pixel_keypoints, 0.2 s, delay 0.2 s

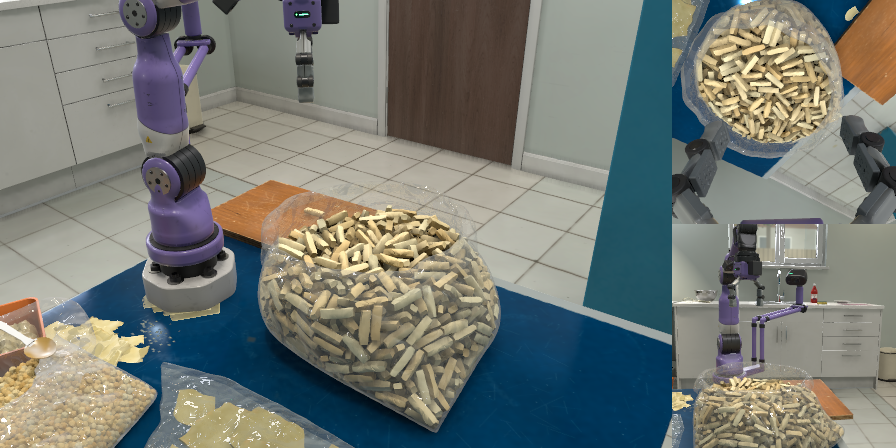R -37 -167 769, 3 89 46, -4 -46 89, 82. Camera 559, -3 -88 -47

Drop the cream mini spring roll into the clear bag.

R467183635468323656474305600
